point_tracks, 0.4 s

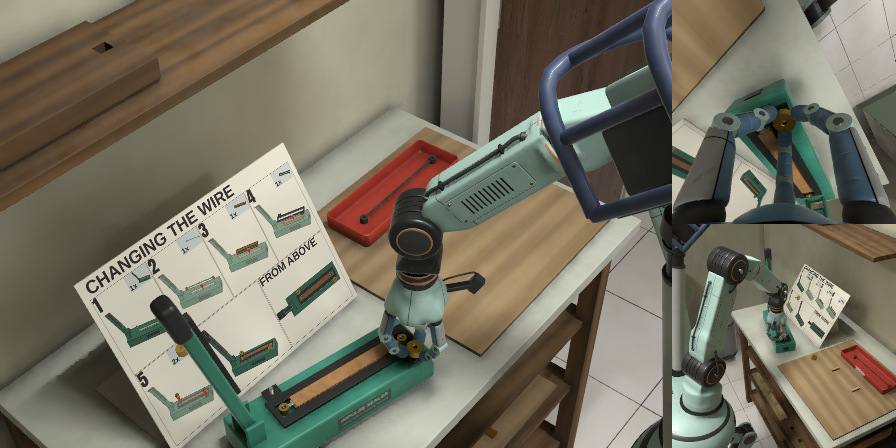R 122 186 1475, 5 74 67, -32 64 -69, 21, tips 0 -18 146, 16 9 146, -16 11 147. Base. Camera 1214, -4 -74 -67
0: (415.8, 290.3, 1.394)
1: (418.6, 335.5, 1.489)
2: (411.6, 355.0, 1.460)
3: (0.000, -0.018, 0.146)
4: (0.016, 0.009, 0.146)
5: (-0.016, 0.011, 0.147)
base: (0.000, 0.000, 0.000)

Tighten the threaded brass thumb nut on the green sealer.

0: (415.9, 289.8, 1.395)
1: (422.4, 342.6, 1.478)
2: (406.6, 347.5, 1.472)
3: (0.000, -0.004, 0.141)
4: (-0.001, 0.001, 0.138)
5: (0.000, -0.001, 0.137)
